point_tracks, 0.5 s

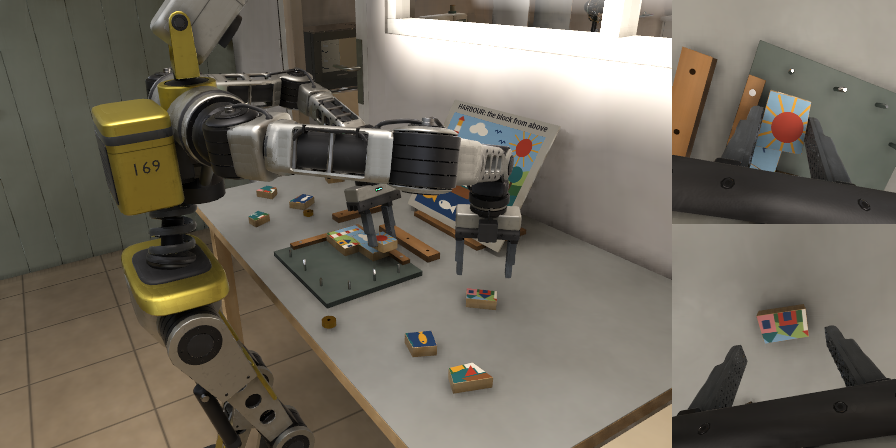R 277 84 1033, 5 91 42, 98 5 -21, 77. L 98 29 1178, 22 96 19, -81 28 -52, 41. Base. Camera 601, -5 -91 -42
0: (487.2, 209.1, 0.983)
1: (456.3, 266.1, 1.043)
2: (509.7, 269.5, 1.023)
10: (369.5, 182.0, 1.155)
11: (369.9, 240.8, 1.162)
12: (391.6, 232.3, 1.194)
base: (0.000, 0.000, 0.000)

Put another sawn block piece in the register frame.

0: (487.1, 209.0, 0.983)
1: (456.2, 266.0, 1.044)
2: (509.6, 269.3, 1.023)
10: (370.1, 186.3, 1.149)
11: (369.9, 245.3, 1.156)
12: (392.4, 237.4, 1.184)
